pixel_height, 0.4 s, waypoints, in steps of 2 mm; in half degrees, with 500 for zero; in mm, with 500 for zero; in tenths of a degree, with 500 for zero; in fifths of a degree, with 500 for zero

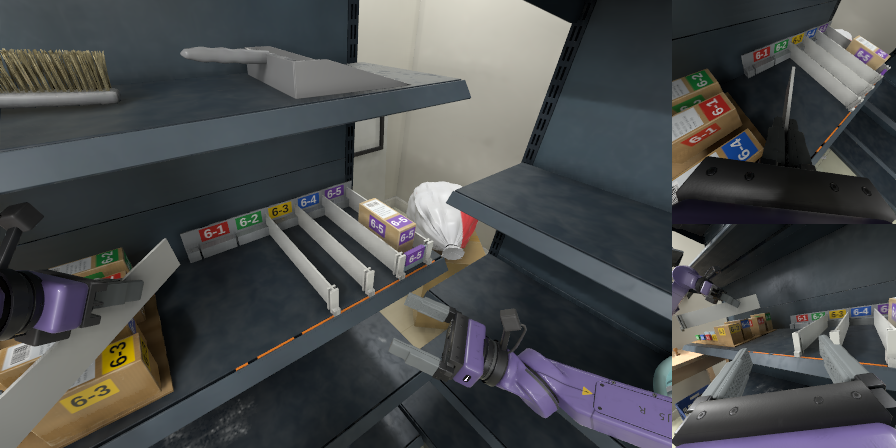R 119 433 334, -90 -15 41, 41 -1 91, 94. L -296 323 306, 23 63 74, 96 -3 -27, 8. Base. Head 0 34. Camera 1401, 0 57 82, 100 0 0

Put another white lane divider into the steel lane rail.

R405322484 L227243518491444500492 B500500500
